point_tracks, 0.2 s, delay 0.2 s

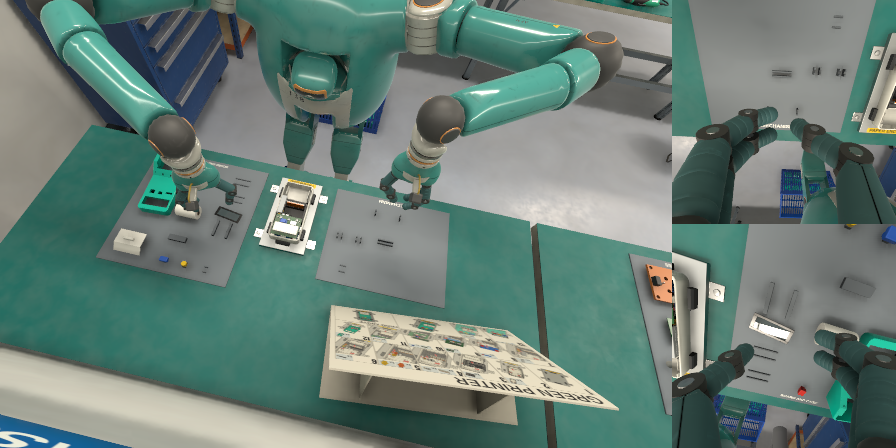R -293 -52 760, -7 41 91, -99 10 -12, 59, tips 0 -39 145, 12 38 146, -12 38 146. L 142 -55 709, -8 45 89, -98 -22 2, 12, tips 0 15 146, 12 -14 147, -12 -14 147. Base. Camera 761, 8 -46 -89
0: (193.8, 172.9, 0.651)
1: (227.9, 199.2, 0.765)
2: (193.1, 202.3, 0.756)
3: (0.000, -0.039, 0.145)
4: (0.012, 0.038, 0.146)
5: (-0.012, 0.038, 0.146)
10: (416.6, 164.4, 0.602)
11: (392.8, 196.4, 0.709)
12: (407.1, 199.5, 0.708)
13: (0.000, 0.015, 0.146)
14: (0.012, -0.014, 0.147)
15: (-0.012, -0.014, 0.147)
base: (0.000, 0.000, 0.000)

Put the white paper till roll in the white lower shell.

0: (164.5, 171.1, 0.664)
1: (201.1, 202.7, 0.772)
2: (170.5, 192.6, 0.778)
10: (416.3, 164.5, 0.602)
11: (392.6, 196.4, 0.709)
12: (406.9, 199.6, 0.709)
13: (0.000, 0.015, 0.145)
